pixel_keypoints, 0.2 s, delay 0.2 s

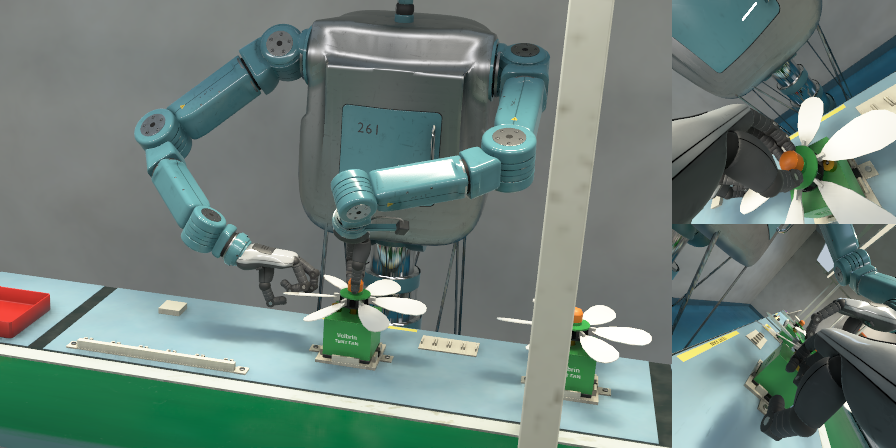R -73 146 1903, 39 90 20, 90 -33 -29, 22, tips 16 21 107, 17 73 107, 7 43 74. L 35 106 1830, -5 95 32, 0 32 -95, 21, tips 15 -29 124, 24 -66 125, 6 -64 125. Base. Camera 810, 5 -95 -31

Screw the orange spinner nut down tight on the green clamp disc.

R435529500449619500471608500t500500500i500500500m500500500 L522492500518591501518580499t500500500i500500500m500501500 B500500500
